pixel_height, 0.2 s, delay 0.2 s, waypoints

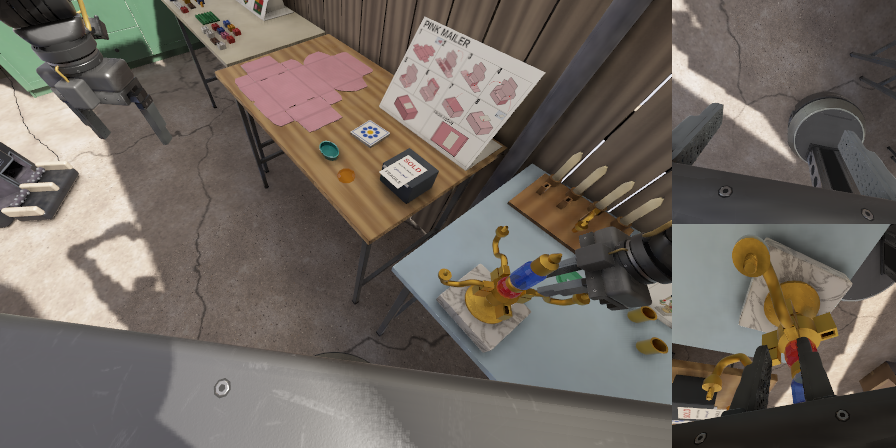R 379 464 177, -35 93 12, -32 0 -95, 26. L -366 320 402, 0 100 0, 99 0 -12, 110. Base. Camera 635, 0 84 54, 100 0 0

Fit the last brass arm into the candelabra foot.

R573248180500573501507 L132133314 B500500500
